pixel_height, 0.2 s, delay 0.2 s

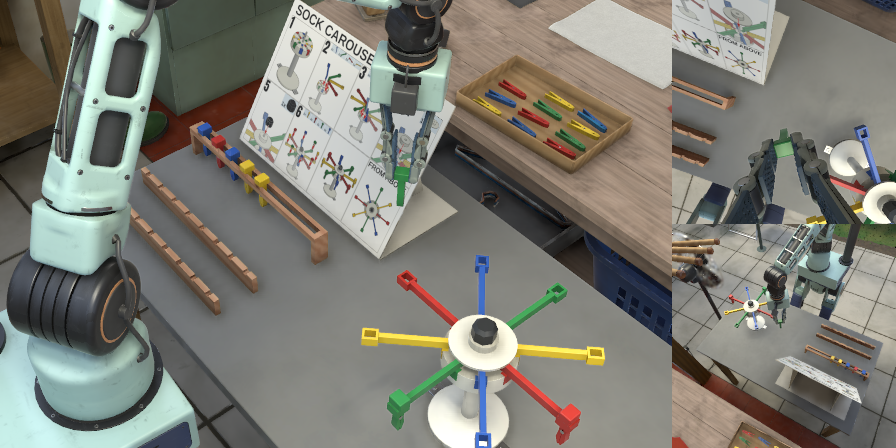R 98 862 973, -1 100 0, 97 1 -23, 20. Base. Camera 1152, 0 71 70, 100 0 0

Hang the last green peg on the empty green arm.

R469184301499536500480 B500500500
